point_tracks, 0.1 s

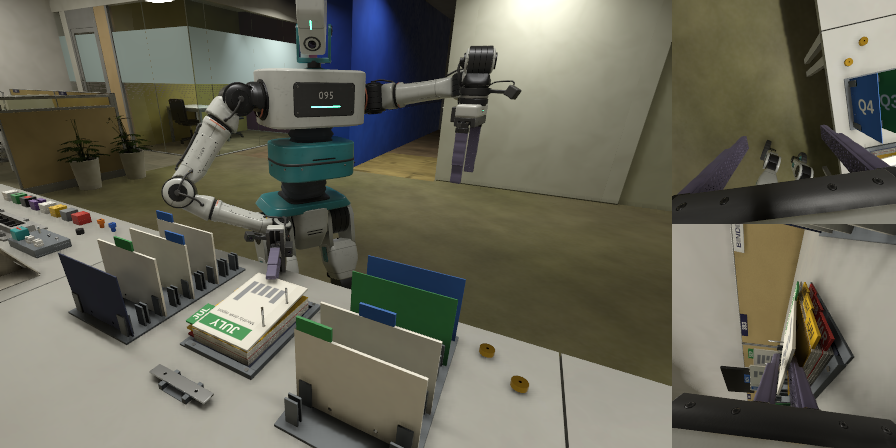R -156 135 850, 6 46 -88, -2 89 46, 16. L 324 -131 894, -1 93 38, -53 31 -79, 128. Base. Camera 512, 1 -93 -38
0: (275.1, 252.1, 0.956)
1: (270.2, 272.5, 0.842)
2: (271.2, 284.6, 0.858)
10: (469.2, 122.8, 0.849)
11: (454.3, 177.6, 0.835)
12: (468.4, 166.1, 0.952)
base: (0.000, 0.000, 0.000)

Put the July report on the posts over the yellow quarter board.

0: (275.1, 248.0, 0.974)
1: (270.2, 267.5, 0.860)
2: (271.2, 279.5, 0.877)
10: (469.2, 122.9, 0.849)
11: (454.3, 177.7, 0.836)
12: (468.4, 166.1, 0.953)
